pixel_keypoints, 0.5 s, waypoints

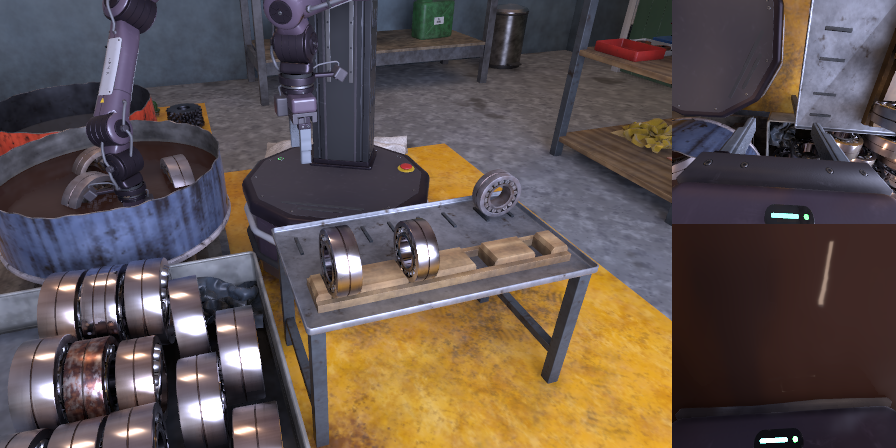R -476 39 1226, 1 86 52, -41 -47 79, 24. L -72 -154 1014, 1 85 52, 28 50 -82, 80. Base. Camera 872, -1 -85 -52

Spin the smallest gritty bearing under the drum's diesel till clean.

R299463507296537501324516514 L461300500470401500459374500 B500500500
